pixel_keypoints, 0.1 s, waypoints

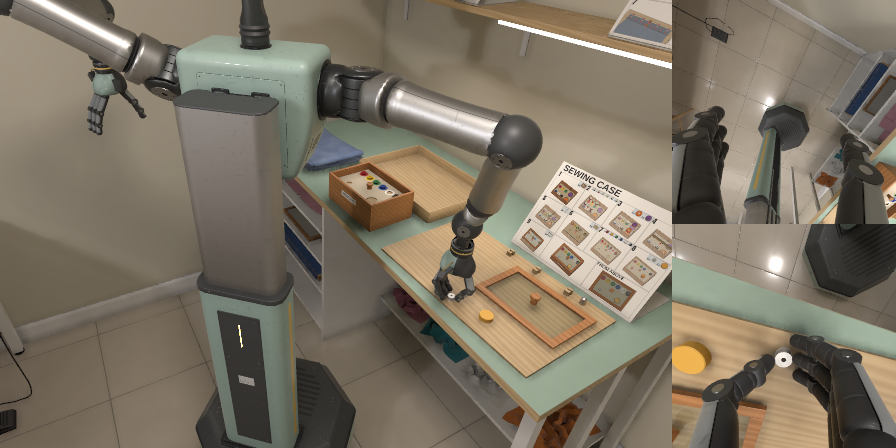R 323 194 1309, -2 82 57, -78 -37 50, 19, tips 0 -19 145, 23 16 146, 0 17 147, -23 16 146. L -650 -311 1407, -2 82 57, 65 -42 63, 126, tips 0 76 145, 23 -74 147, 0 -74 147, -23 -74 147. Base. Camera 917, 2 -83 -56

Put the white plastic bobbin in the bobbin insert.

R621551500618604503611598497t500503500i500498500m500496500r500497500 L274285500306334500260355500 B500500500
